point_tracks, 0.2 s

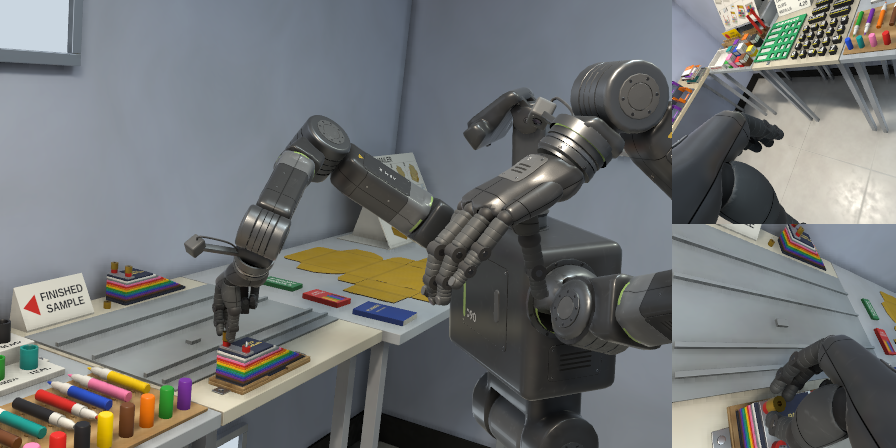R -182 180 1413, -9 98 20, -37 -22 90, 16, tips 15 31 124, 24 62 125, 7 63 126, -10 41 65, -21 39 59. L 148 62 819, -10 98 19, 95 3 32, 96, tips 15 12 123, 21 -106 124, 4 -106 125, -13 -107 122, -28 -104 102. Base. Camera 556, 10 -98 -19
0: (232.0, 261.0, 1.389)
1: (229.7, 333.5, 1.396)
2: (224.3, 326.3, 1.429)
3: (0.015, 0.031, 0.124)
4: (0.024, 0.062, 0.125)
5: (0.007, 0.063, 0.126)
6: (-0.010, 0.041, 0.065)
7: (-0.021, 0.039, 0.059)
10: (502.9, 165.1, 0.796)
11: (537.9, 286.8, 0.838)
12: (432.5, 286.2, 0.801)
13: (0.015, 0.012, 0.123)
14: (0.021, -0.106, 0.124)
15: (0.004, -0.106, 0.125)
16: (-0.013, -0.107, 0.122)
17: (-0.028, -0.104, 0.102)
base: (0.000, 0.000, 0.000)

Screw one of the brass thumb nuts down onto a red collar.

0: (231.8, 261.1, 1.389)
1: (230.8, 333.5, 1.397)
2: (223.0, 326.4, 1.428)
3: (0.015, 0.031, 0.125)
6: (-0.010, 0.040, 0.066)
10: (503.0, 165.0, 0.796)
11: (537.8, 286.7, 0.838)
12: (432.5, 286.0, 0.801)
